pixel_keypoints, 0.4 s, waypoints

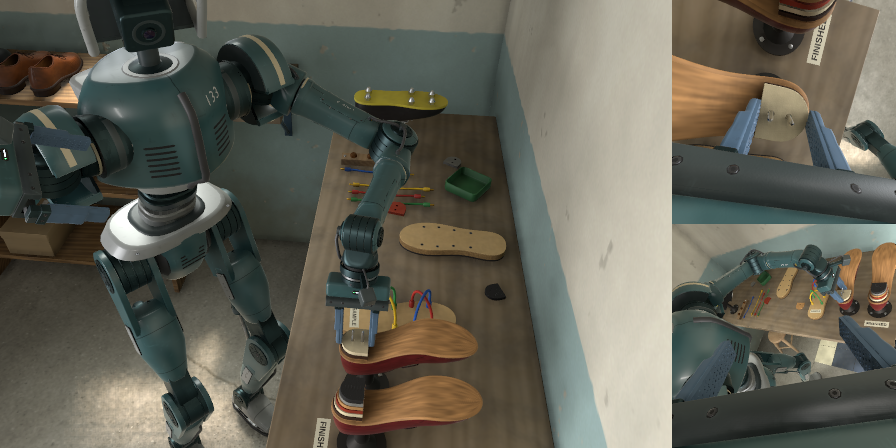R -325 -61 783, 70 5 71, 38 81 -44, 110. L 36 208 1103, -4 92 39, -99 -8 9, 49. Base. Camera 1809, 0 -76 -65

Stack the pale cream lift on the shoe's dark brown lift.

R153413500 L522582500493664501544671499 B500500500
